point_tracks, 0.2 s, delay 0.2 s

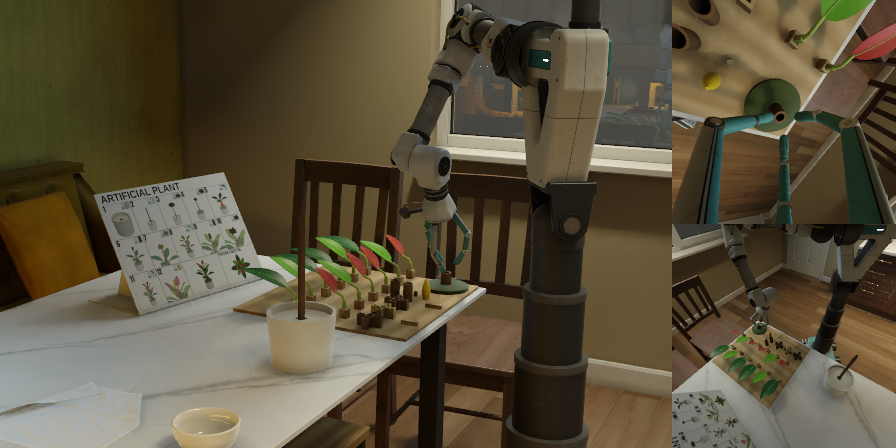R 275 96 2418, 18 81 55, 42 -57 70, 37, tips 0 -25 200, 22 13 200, -21 12 199. Base. Camera 698, 1 -98 -22
0: (439.4, 222.2, 2.352)
1: (441.3, 268.3, 2.398)
2: (449.2, 254.6, 2.438)
3: (0.000, -0.025, 0.200)
4: (0.022, 0.013, 0.200)
5: (-0.021, 0.012, 0.199)
base: (0.000, 0.000, 0.000)

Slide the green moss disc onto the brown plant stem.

0: (438.9, 235.0, 2.358)
1: (440.9, 280.7, 2.404)
2: (448.7, 266.8, 2.444)
